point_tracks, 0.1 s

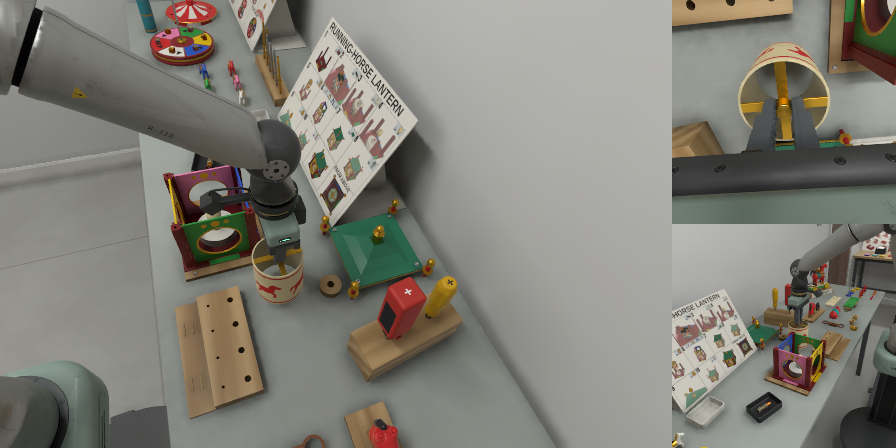R -100 45 653, -8 61 78, -35 -76 56, 14. Base. Camera 684, 8 -61 -79
0: (273.4, 203.7, 0.559)
1: (279.3, 257.5, 0.643)
2: (274.1, 241.7, 0.662)
base: (0.000, 0.000, 0.000)

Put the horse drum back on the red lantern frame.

0: (270.6, 178.6, 0.519)
1: (276.2, 235.9, 0.608)
2: (273.0, 226.4, 0.619)
